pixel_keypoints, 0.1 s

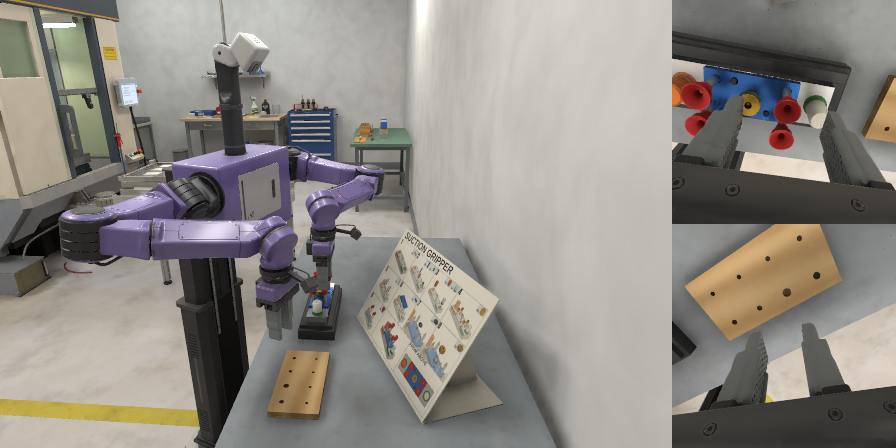R -120 227 938, 2 94 34, -42 32 -85, 33. L -31 153 1201, 2 94 34, -10 34 -94, 70. Base. Camera 689, -2 -94 -34

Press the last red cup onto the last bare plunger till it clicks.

R441580500 L492497522491565525494547518 B500500500
